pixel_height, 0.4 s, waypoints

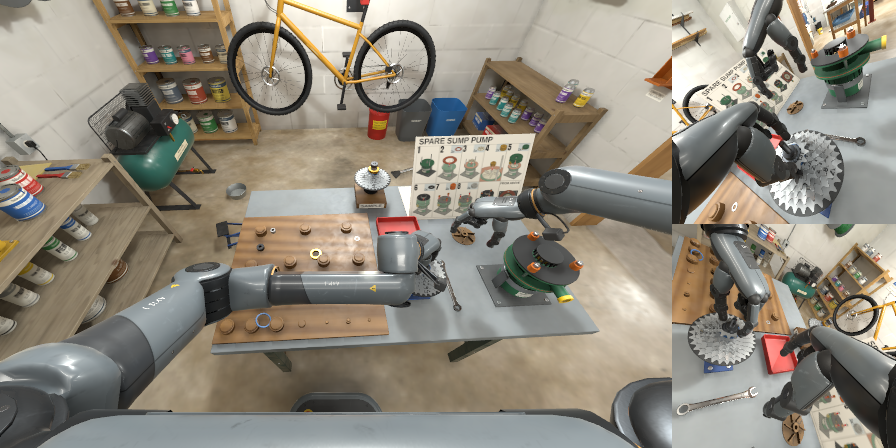R 356 498 377, 1 100 0, -80 1 61, 50, tips 16 1 124, 28 91 125, 6 44 75, -13 40 66. L 229 549 320, 19 98 3, -63 15 -76, 20, tips 15 -23 123, 26 -74 125, 6 -45 64, -14 -43 57. Base. Head 0 50. Camera 706, 0 77 64, 100 0 0

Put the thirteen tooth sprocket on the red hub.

R472233208500500500499t500501500i500500500m500500500r500500500 L423262154494500505485t503487497i499510498m500500500r500500500 B500500500 E500500
